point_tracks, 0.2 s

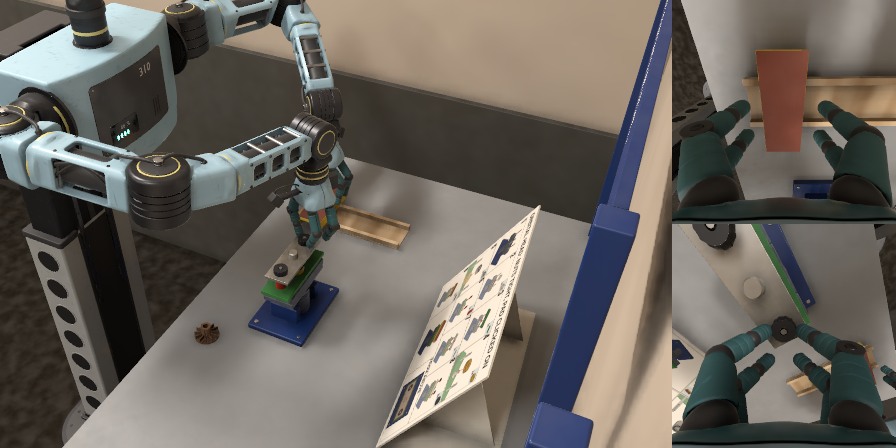R -45 17 1371, -1 77 63, -56 -53 64, 23, tips 19 -19 131, 19 20 131, -19 18 131, -19 -18 131. L -27 -78 1622, -1 78 63, 90 28 -34, 70, tips 19 43 131, 19 -43 131, -19 -43 131, -19 43 131. Base. Camera 1035, 1 -78 -63
0: (311.6, 181.5, 1.295)
1: (318.0, 237.6, 1.357)
2: (306.2, 225.7, 1.384)
3: (0.019, -0.019, 0.131)
4: (0.019, 0.020, 0.131)
5: (-0.019, 0.018, 0.131)
6: (-0.019, -0.018, 0.131)
10: (323.1, 144.6, 1.547)
11: (340.8, 194.2, 1.606)
12: (305.9, 183.8, 1.637)
13: (0.019, 0.043, 0.131)
14: (0.019, -0.043, 0.131)
15: (-0.019, -0.043, 0.131)
16: (-0.019, 0.043, 0.131)
base: (0.000, 0.000, 0.000)

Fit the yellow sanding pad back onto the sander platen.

0: (311.4, 181.5, 1.295)
1: (316.8, 236.6, 1.359)
2: (306.9, 226.6, 1.382)
3: (0.019, -0.020, 0.131)
4: (0.019, 0.019, 0.131)
5: (-0.019, 0.013, 0.131)
6: (-0.019, -0.014, 0.131)
10: (323.0, 144.6, 1.546)
11: (340.7, 194.2, 1.606)
12: (305.7, 183.7, 1.637)
16: (-0.019, 0.044, 0.131)
